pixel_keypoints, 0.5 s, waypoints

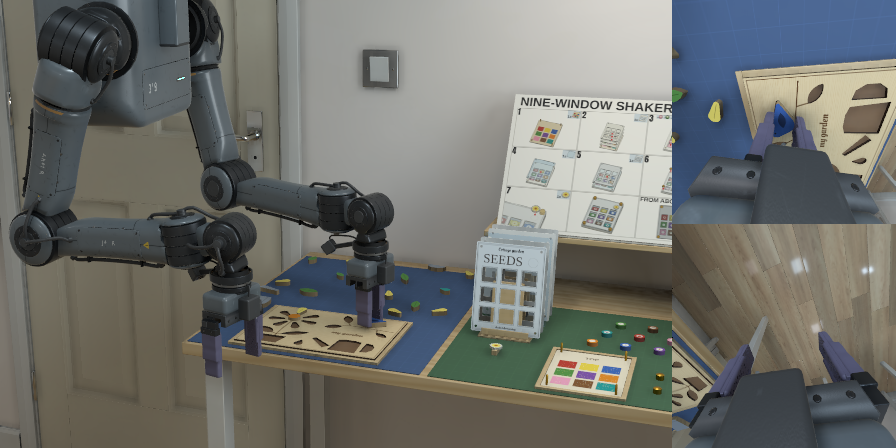R -168 222 1696, 1 96 26, -55 22 -81, 94. L 66 180 1991, 0 97 26, -59 21 -78, 29. Base. Camera 720, 0 -97 -26

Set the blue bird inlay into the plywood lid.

R396596500 L533553501524647498542634504
